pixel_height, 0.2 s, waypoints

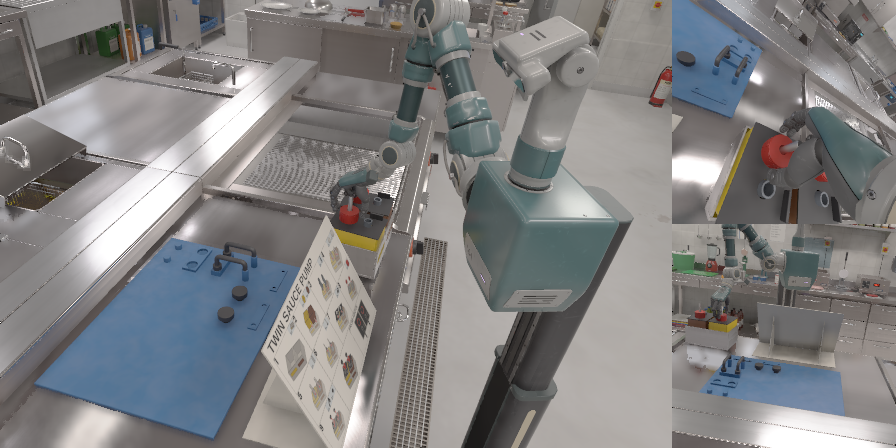R 93 718 1116, 0 100 0, -88 1 47, 62, tips 15 8 125, 23 85 126, 6 85 126, -10 41 65, -22 39 59. Base. Camera 892, 5 57 82, 100 -8 0

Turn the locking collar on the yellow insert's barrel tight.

R348209174500497500501t500500500i500500500m500500500r500499501l500500500 B500500500
